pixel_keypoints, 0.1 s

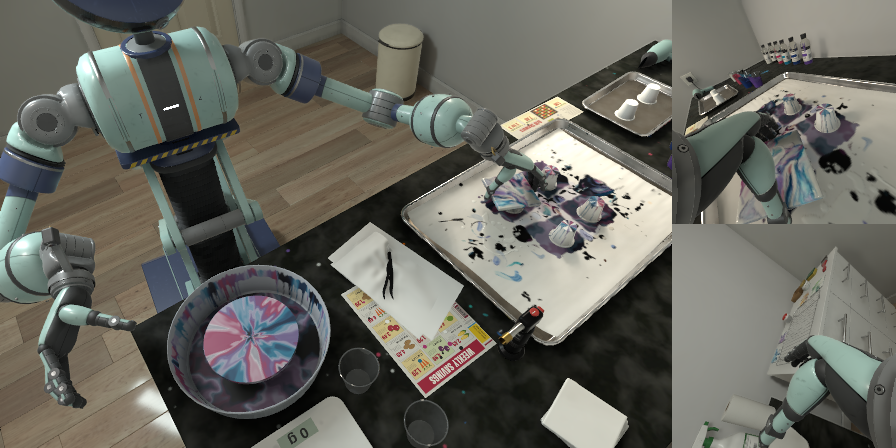R -337 194 647, 86 40 -32, -51 77 -39, 96, tips 15 -12 123, 21 106 124, 4 106 125, -13 107 122. L 429 -68 1096, 9 79 61, -96 23 -15, 96, tips -5 10 119, 21 -122 114, 4 -110 124, -13 -111 119. Camera 846, 0 -65 -76

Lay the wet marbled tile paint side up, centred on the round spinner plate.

L683391500t497497499i500499500m500505501r500507503
